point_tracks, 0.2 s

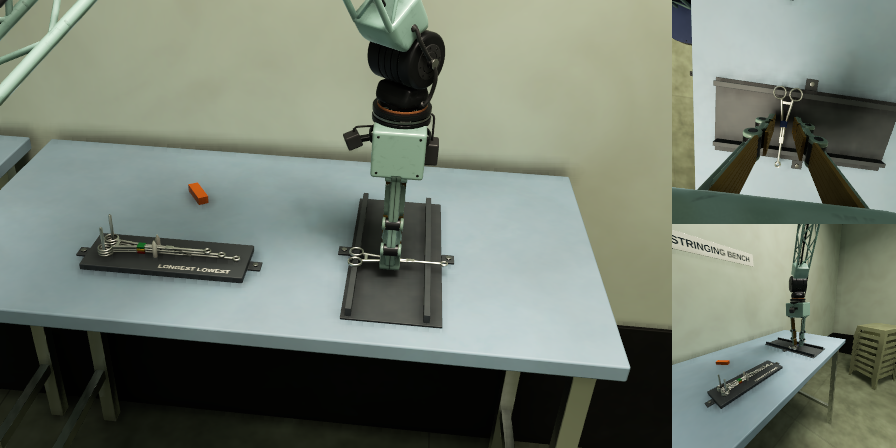R 93 43 1271, -3 85 52, 11 -52 85, 35. Camera 746, 3 -85 -53
0: (394.7, 186.0, 1.209)
1: (389.1, 257.4, 1.248)
2: (390.6, 239.5, 1.295)

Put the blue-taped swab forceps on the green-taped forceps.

0: (394.7, 186.0, 1.209)
1: (389.6, 251.6, 1.263)
2: (390.2, 245.0, 1.280)
